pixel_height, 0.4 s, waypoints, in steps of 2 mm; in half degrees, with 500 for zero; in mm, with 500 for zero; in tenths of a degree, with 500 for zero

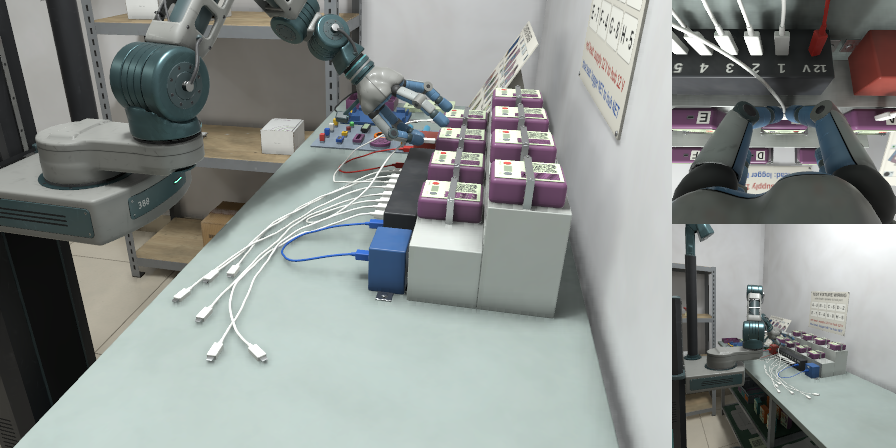R 168 350 1144, 71 68 -18, 64 -51 57, 79, tips 0 -14 158, 16 0 158, 0 83 157, -88 0 157. Base. Camera 1276, 0 44 90, 100 1 0

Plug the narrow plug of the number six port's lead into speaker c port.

R422132463500500499481t500519495i491500498m500500500r500500500 B500500499
